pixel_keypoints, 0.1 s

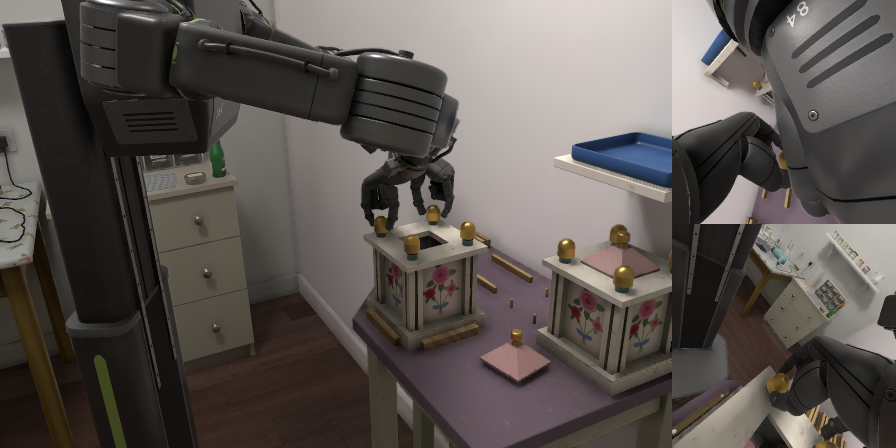R 77 -3 1002, 6 93 37, -66 -24 71, 12, tips 11 22 104, 14 57 105, 5 37 57, -8 34 52, -18 34 47. L 172 -24 1038, 6 92 38, -88 -13 46, 16, tips 13 -19 104, 13 -59 105, 5 -36 60, -8 -33 54, -18 -33 48. Base. Camera 555, -6 -93 -37

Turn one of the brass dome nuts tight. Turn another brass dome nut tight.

R541395501551501499536493502t502498501i498498500m500500505r499500504l500499503 L596380500587477499604480501t500495500i500504500m500499502r500500501l500501502 B500500500
